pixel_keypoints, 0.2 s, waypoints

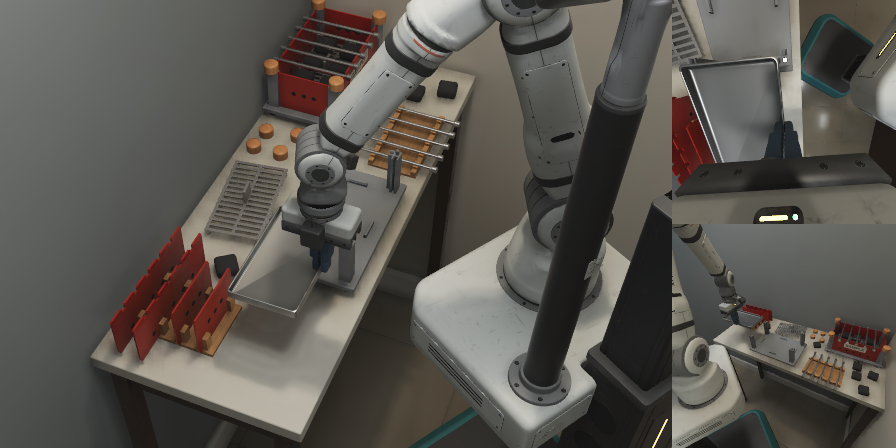R -22 59 1453, -1 69 73, 93 28 -25, 3. Base. Camera 1271, 0 -68 -73

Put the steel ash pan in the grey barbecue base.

R495432515489511514500515515 B500500500
